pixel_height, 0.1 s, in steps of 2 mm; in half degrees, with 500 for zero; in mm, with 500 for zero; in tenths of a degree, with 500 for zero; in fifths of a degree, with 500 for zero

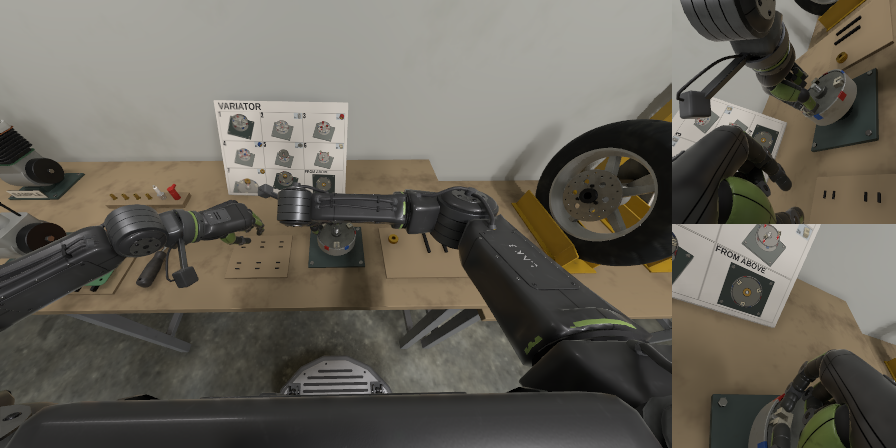R -32 498 387, 0 100 3, 52 -3 85, 4, tips 18 33 106, 19 58 109, 7 45 62, -10 42 56, -22 41 51. L -201 443 315, 8 95 30, -80 24 -56, 8, tips 15 -31 124, 15 -63 125, 6 -44 74, -10 -40 66, -21 -39 60. Base. Head -1 51. Camera 1352, 0 78 62, 100 0 0

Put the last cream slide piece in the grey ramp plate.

R323227425500500500496t500506497i501491495m500500500r500500500l501500500 L252235455500500500501t500500500i500499501m500500500r500500500l500500500 B500500500
